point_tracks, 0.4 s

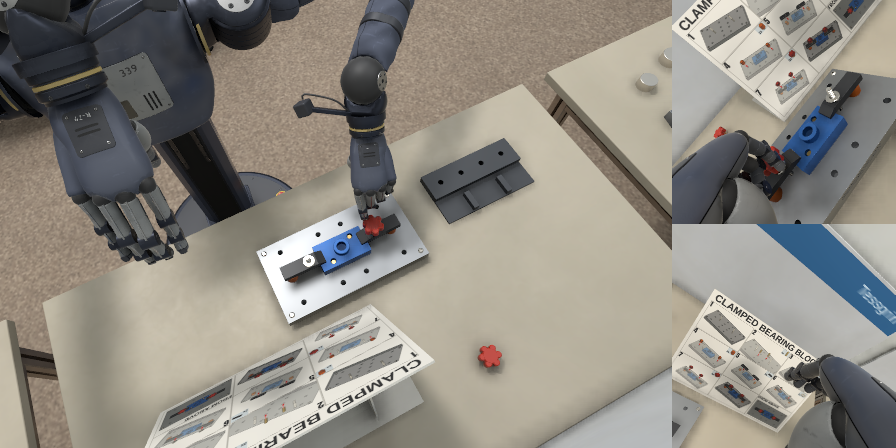R -192 -26 485, 5 41 91, 36 84 -40, 96, tips 15 -12 123, 21 106 124, 4 106 125, -13 107 122, -28 104 102. L 49 -52 828, 5 41 91, -11 -90 41, 49, tips 15 -1 124, 15 -87 126, 6 -43 74, -10 -40 66, -21 -39 60. Base. Camera 825, -5 -41 -91
0: (104.6, 136.2, 0.375)
1: (151.7, 159.1, 0.508)
2: (173.3, 244.9, 0.462)
3: (0.015, -0.012, 0.123)
4: (0.021, 0.106, 0.124)
5: (0.004, 0.106, 0.125)
6: (-0.013, 0.107, 0.122)
7: (-0.028, 0.104, 0.102)
10: (361.4, 161.6, 0.719)
11: (358.7, 180.1, 0.842)
12: (363.4, 211.9, 0.814)
13: (0.015, -0.001, 0.124)
14: (0.015, -0.087, 0.126)
15: (0.006, -0.043, 0.074)
16: (-0.010, -0.040, 0.066)
17: (-0.021, -0.039, 0.060)
base: (0.000, 0.000, 0.000)

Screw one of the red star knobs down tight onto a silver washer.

0: (105.7, 135.8, 0.375)
1: (152.4, 158.9, 0.508)
2: (174.0, 244.6, 0.462)
10: (375.3, 159.0, 0.719)
11: (370.4, 177.4, 0.843)
12: (376.0, 210.1, 0.814)
13: (0.015, -0.002, 0.124)
14: (0.013, -0.091, 0.125)
